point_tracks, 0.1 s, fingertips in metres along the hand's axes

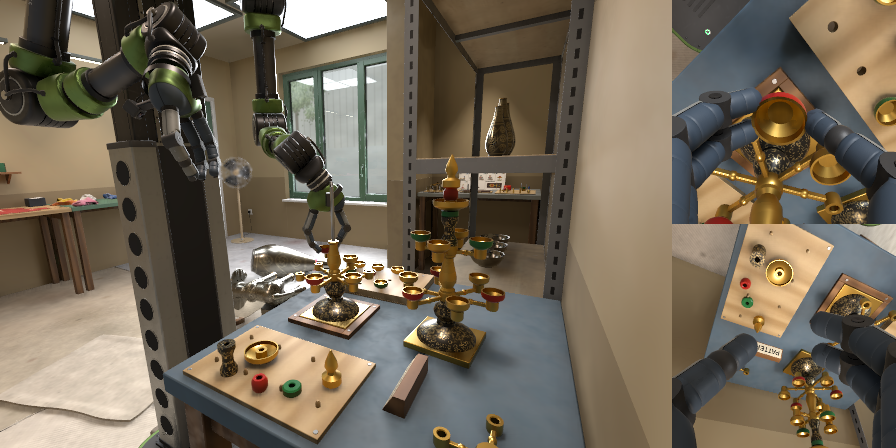R -216 -86 504, 25 95 18, 3 -19 98, 35, tips 0 -26 145, 12 25 146, -12 25 146. L -22 52 789, 1 98 19, 97 -6 23, 27, tips 0 21 145, 12 -23 147, -12 -23 146. Base. Camera 333, -3 -98 -19
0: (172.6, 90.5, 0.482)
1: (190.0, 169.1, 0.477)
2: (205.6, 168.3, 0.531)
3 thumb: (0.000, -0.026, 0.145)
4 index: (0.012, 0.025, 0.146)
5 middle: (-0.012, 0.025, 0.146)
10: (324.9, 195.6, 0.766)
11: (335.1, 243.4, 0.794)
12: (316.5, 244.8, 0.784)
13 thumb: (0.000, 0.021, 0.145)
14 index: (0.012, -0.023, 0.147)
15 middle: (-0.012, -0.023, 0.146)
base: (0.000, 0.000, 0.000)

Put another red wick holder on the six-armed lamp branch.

0: (172.5, 90.5, 0.483)
1: (189.9, 169.1, 0.477)
2: (205.6, 168.3, 0.531)
10: (317.0, 192.4, 0.730)
11: (324.3, 243.3, 0.754)
12: (310.8, 243.8, 0.749)
13 thumb: (0.000, 0.010, 0.141)
14 index: (0.012, -0.012, 0.143)
15 middle: (-0.012, -0.014, 0.143)
